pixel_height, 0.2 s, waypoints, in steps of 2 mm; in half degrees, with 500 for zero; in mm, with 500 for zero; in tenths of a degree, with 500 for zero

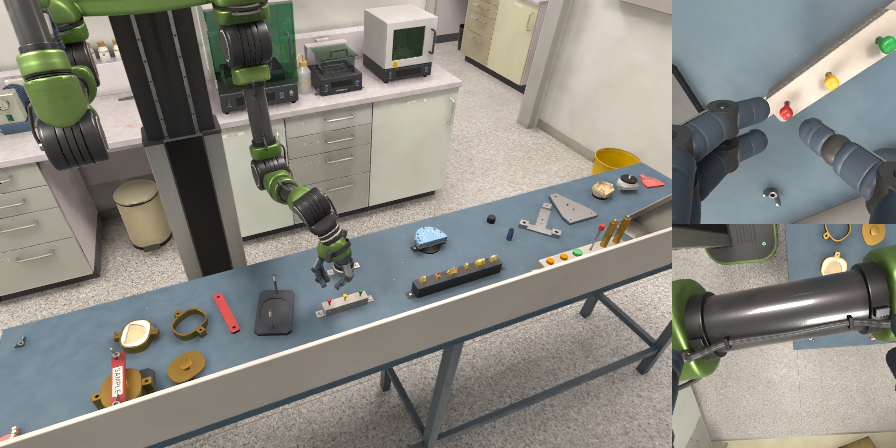R -572 301 915, 0 100 0, 36 0 -93, 126, tips 0 -75 146, 12 74 147, -12 74 147. L -25 891 834, -9 99 -7, 91 5 -41, 19, tips 0 18 145, 12 -17 147, -12 -17 147. Base. Camera 1853, -1 64 77, 100 1 0

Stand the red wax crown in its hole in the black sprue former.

R055054776500500500500 L328289475498507500501t500500500i500500500m500500500 B500500500
